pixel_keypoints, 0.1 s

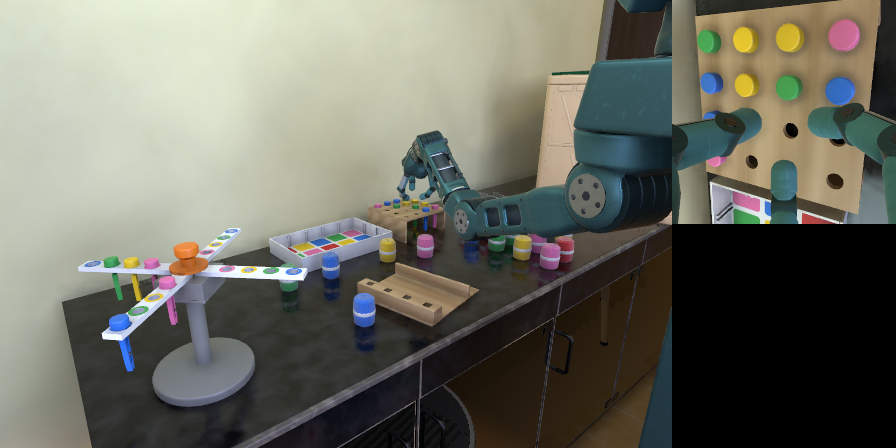R 238 -96 1322, 1 68 73, 6 73 -68, 36, tips 0 -26 152, 23 13 152, -23 13 152. Base. Camera 475, -4 -95 -32

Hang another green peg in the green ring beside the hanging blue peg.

R583407511578443510580461510t500500500i500500500m500500500 B500500500
